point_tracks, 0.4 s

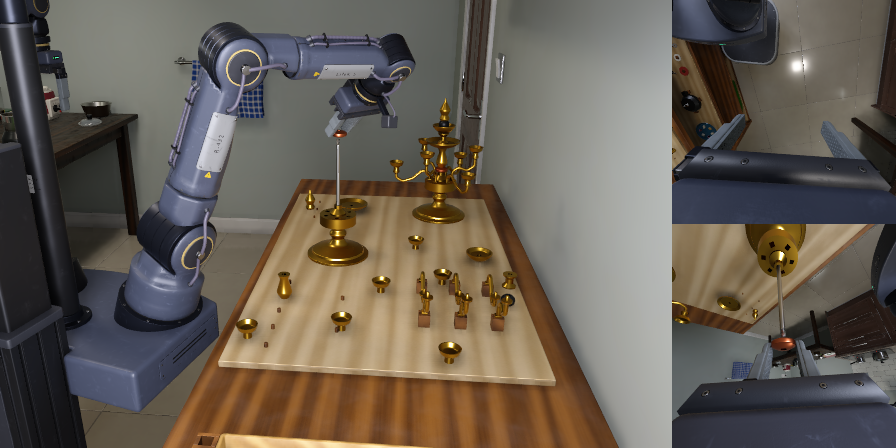R 5 -202 1294, -45 47 76, -77 23 -59, 33. L -686 -284 1432, 0 93 36, -94 -13 33, 110. Base. Camera 581, 0 -93 -36
0: (364.9, 92.5, 1.203)
1: (347.1, 126.3, 1.310)
2: (327.8, 129.7, 1.279)
10: (34.6, 49.7, 1.389)
11: (22.4, 100.8, 1.453)
12: (65.4, 104.2, 1.411)
base: (0.000, 0.000, 0.000)

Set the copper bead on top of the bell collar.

0: (363.6, 101.7, 1.211)
1: (340.2, 135.6, 1.309)
2: (332.9, 136.9, 1.297)
10: (34.6, 49.7, 1.389)
11: (22.4, 100.7, 1.453)
12: (65.4, 104.2, 1.411)
